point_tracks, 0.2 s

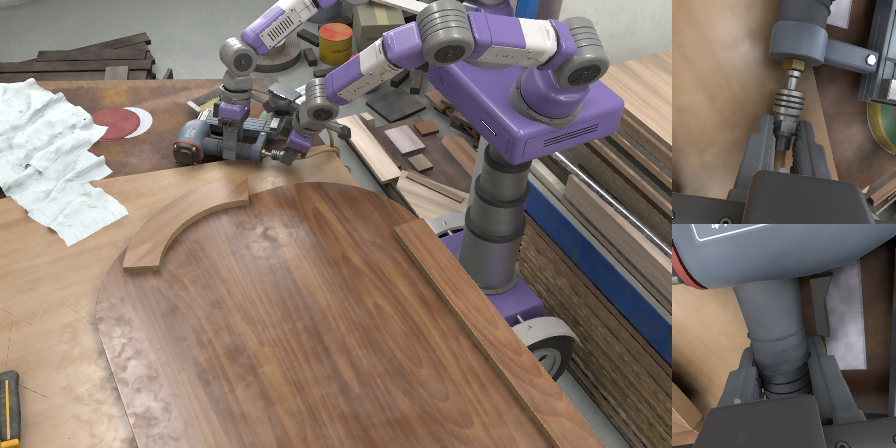R -240 -170 1928, -12 87 48, 17 -45 87, 38. L -109 -158 1904, -36 44 82, 19 -83 52, 18. Camera 1234, 1 -72 -69
0: (234.3, 100.4, 1.871)
1: (227.6, 154.1, 1.903)
2: (234.7, 144.7, 1.954)
10: (304.5, 125.7, 1.806)
11: (288.8, 147.1, 1.914)
12: (285.2, 160.4, 1.894)

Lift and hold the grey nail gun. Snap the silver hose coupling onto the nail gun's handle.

0: (234.4, 100.6, 1.871)
1: (230.1, 151.2, 1.919)
2: (232.5, 147.9, 1.937)
10: (300.5, 125.4, 1.806)
11: (284.1, 149.8, 1.910)
12: (282.2, 156.9, 1.900)
